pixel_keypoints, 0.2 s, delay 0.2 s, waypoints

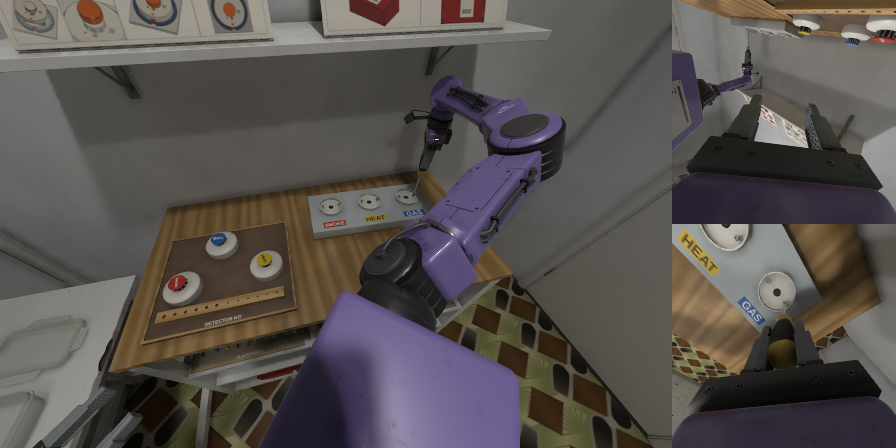R 304 -213 766, 0 65 76, 26 -73 63, 30. L -344 289 349, 46 -63 62, -89 -34 30, 60. Base. Head -62 49. Camera 647, 0 -66 -75

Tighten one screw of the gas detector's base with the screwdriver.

R599354500588410502586400495 L174899499266752501295799500 B500500500
